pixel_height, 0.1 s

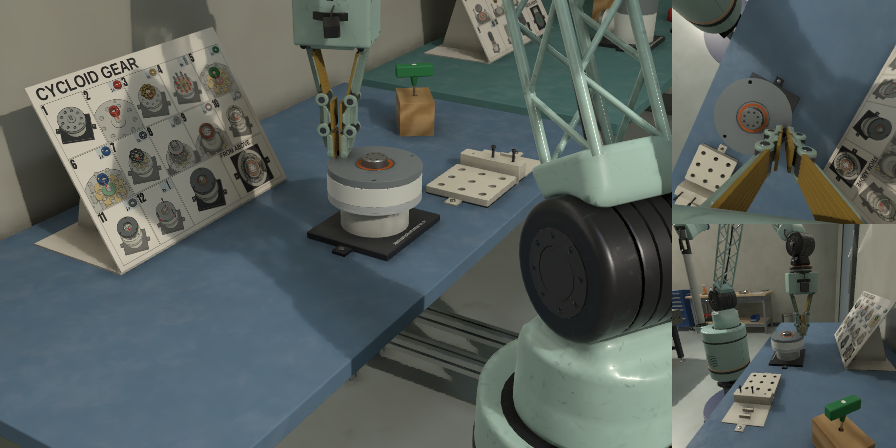R -3 515 1358, 0 100 0, -97 0 24, 7. Base. Camera 653, -1 44 90, 100 2 0

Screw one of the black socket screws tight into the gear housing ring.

R338141139500539500493 B500500500
